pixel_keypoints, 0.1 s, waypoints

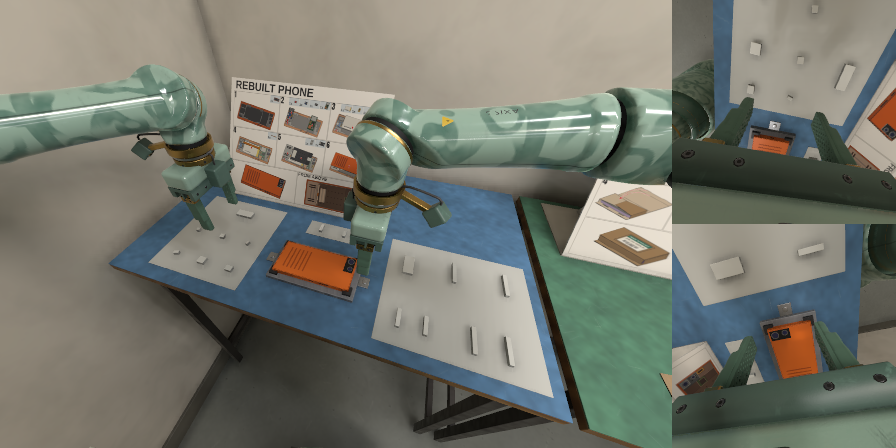R 58 47 439, 0 69 73, -31 69 -65, 70. L -234 -27 496, 0 70 72, 31 -68 67, 70. Base. Head 8 46. Camera 455, 0 -70 -72

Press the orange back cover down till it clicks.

R578461444565514457558573450 L361400499397458500369501499 B500500500 E497501
